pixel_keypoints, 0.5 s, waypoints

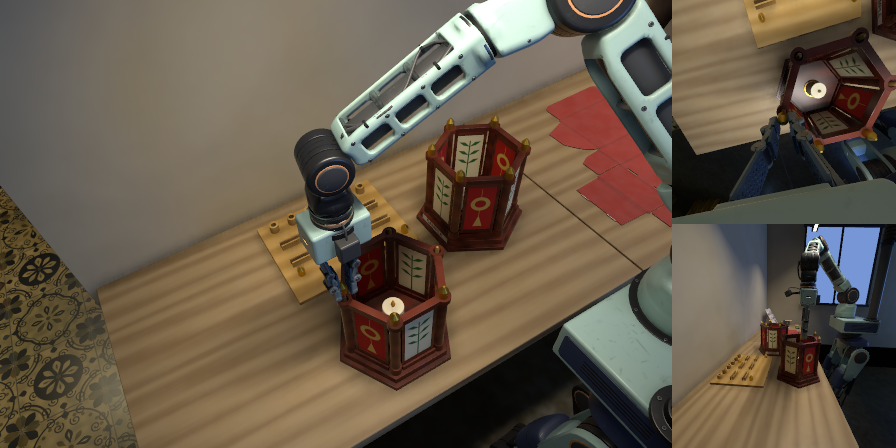R 12 104 869, 10 65 75, 88 -42 25, 17. Base. Camera 984, -10 -66 -75

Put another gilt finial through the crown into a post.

R500526503500595505511588500 B500500500
